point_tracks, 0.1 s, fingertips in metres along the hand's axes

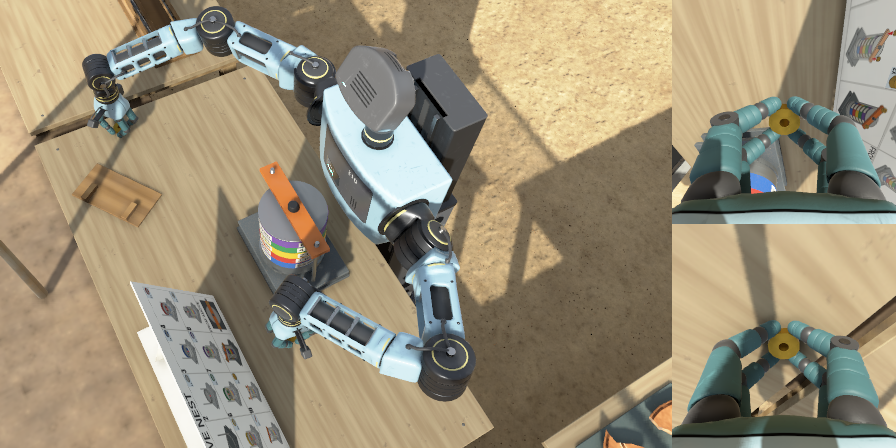R -587 -262 1720, -7 46 88, -93 -35 11, 6, tips 19 -11 130, 19 12 129, -19 12 129, -19 -12 130. L -98 240 1379, -8 46 88, -92 31 -24, 5, tips 19 11 129, 19 -11 129, -19 -11 129, -19 11 130. Base. Camera 1458, 8 -46 -88
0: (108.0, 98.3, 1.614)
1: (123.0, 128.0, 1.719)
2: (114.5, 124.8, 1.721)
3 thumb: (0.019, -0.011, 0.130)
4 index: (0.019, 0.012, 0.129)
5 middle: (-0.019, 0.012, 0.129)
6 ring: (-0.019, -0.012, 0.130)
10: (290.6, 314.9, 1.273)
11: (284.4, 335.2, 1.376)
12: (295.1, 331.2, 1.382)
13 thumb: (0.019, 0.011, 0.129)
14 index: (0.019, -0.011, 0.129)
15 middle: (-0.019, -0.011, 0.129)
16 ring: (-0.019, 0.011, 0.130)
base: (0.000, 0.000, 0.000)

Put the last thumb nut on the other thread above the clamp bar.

0: (108.0, 98.1, 1.613)
1: (122.0, 127.5, 1.718)
2: (115.4, 125.0, 1.720)
3 thumb: (0.019, -0.004, 0.127)
4 index: (0.019, -0.001, 0.124)
5 middle: (-0.019, -0.001, 0.124)
6 ring: (-0.019, 0.002, 0.124)
10: (290.7, 315.0, 1.273)
11: (285.5, 334.8, 1.377)
12: (294.1, 331.6, 1.382)
13 thumb: (0.017, 0.002, 0.125)
14 index: (0.024, 0.007, 0.120)
15 middle: (-0.014, 0.004, 0.122)
16 ring: (-0.014, -0.007, 0.121)
